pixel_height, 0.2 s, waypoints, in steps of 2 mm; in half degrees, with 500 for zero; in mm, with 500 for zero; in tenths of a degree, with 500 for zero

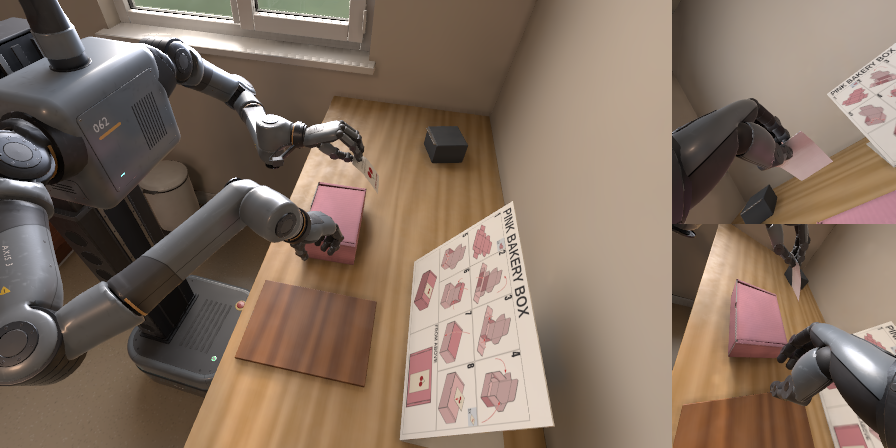R -29 603 473, -1 100 0, 71 1 71, 30, tips 17 24 123, 26 70 125, 6 70 125, -15 70 121. L 68 539 717, 78 62 -10, -61 79 7, 0, tips 16 -42 123, 24 -54 124, 6 -54 124, -13 -52 120. Base. Camera 1605, 3 74 67, 100 -3 0

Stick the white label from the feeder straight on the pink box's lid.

R329234497503475503501t500499500i500500500m500500500r500500500 L335176528500498500500t502491496i499506498m500504498r500500500 B500500500
